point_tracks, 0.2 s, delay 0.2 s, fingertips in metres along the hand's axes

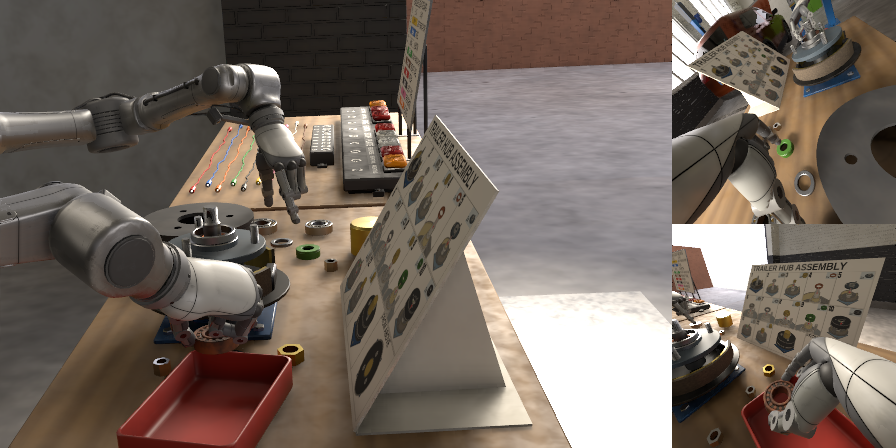R -135 120 945, -15 62 77, 95 -13 28, 29, tips 13 19 134, 16 81 135, 7 48 68, -11 46 60. L -100 -28 1490, 4 95 30, -50 -24 83, 74, tips 9 10 133, 16 -112 134, 7 -47 80, -11 -44 71. Base. Camera 487, -4 -95 -30
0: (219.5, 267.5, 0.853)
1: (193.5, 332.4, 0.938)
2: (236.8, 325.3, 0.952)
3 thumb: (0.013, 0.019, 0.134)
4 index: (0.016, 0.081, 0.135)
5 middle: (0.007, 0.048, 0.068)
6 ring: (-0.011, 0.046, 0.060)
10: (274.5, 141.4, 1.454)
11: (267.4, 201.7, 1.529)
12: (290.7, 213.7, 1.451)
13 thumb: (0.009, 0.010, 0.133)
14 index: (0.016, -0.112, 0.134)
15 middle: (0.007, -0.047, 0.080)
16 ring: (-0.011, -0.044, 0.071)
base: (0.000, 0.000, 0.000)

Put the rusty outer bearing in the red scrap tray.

0: (220.8, 277.8, 0.846)
1: (201.4, 341.7, 0.933)
2: (231.6, 336.9, 0.943)
3 thumb: (0.013, 0.032, 0.132)
4 index: (0.018, 0.069, 0.133)
6 ring: (-0.011, 0.046, 0.061)
10: (274.6, 141.5, 1.454)
11: (267.4, 201.8, 1.529)
12: (290.8, 213.7, 1.451)
14 index: (0.016, -0.112, 0.135)
16 ring: (-0.011, -0.043, 0.071)
